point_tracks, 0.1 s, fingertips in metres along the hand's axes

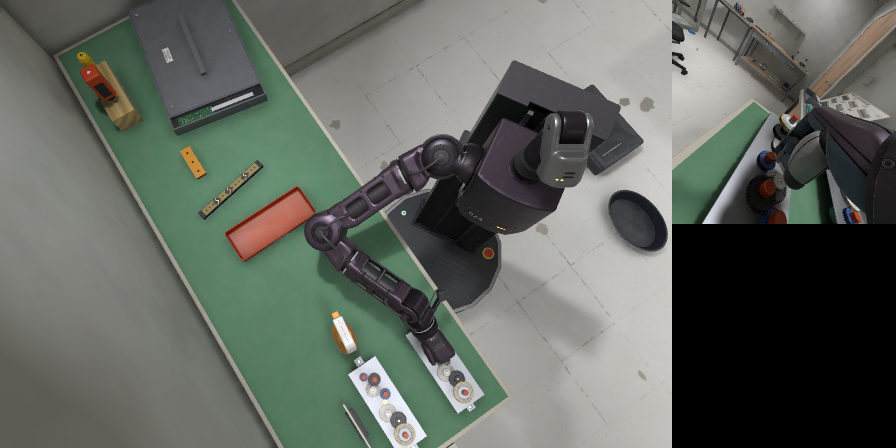R 271 323 1267, 21 42 88, 51 72 -46, 0, tips 18 37 68, 14 43 105, 5 36 63, -8 34 56, -19 32 50. Base. Camera 2234, 0 -25 -97
0: (441.6, 341.3, 1.161)
1: (440.3, 348.1, 1.272)
2: (445.2, 354.7, 1.262)
3 thumb: (0.018, 0.037, 0.068)
4 index: (0.014, 0.043, 0.105)
5 middle: (0.005, 0.036, 0.063)
6 ring: (-0.008, 0.034, 0.056)
7 little: (-0.019, 0.032, 0.050)
base: (0.000, 0.000, 0.000)

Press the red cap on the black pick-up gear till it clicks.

0: (436.5, 333.7, 1.153)
1: (435.7, 341.2, 1.263)
2: (440.6, 347.8, 1.254)
4 index: (0.014, 0.041, 0.104)
